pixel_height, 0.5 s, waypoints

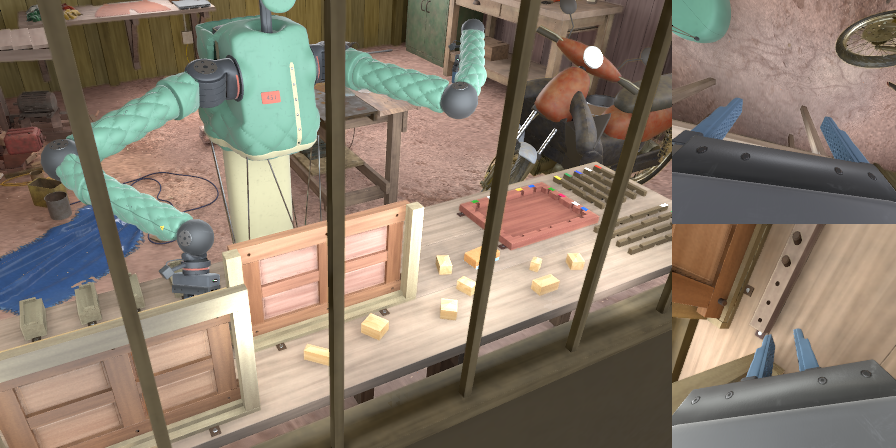R -343 944 1043, 0 87 -50, -90 21 38, 28. L 517 755 2230, 0 100 0, 86 0 51, 110. Base. Camera 1038, 0 54 84, 100 0 0

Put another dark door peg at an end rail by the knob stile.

R170350085539551486500 L465083283 B500500500
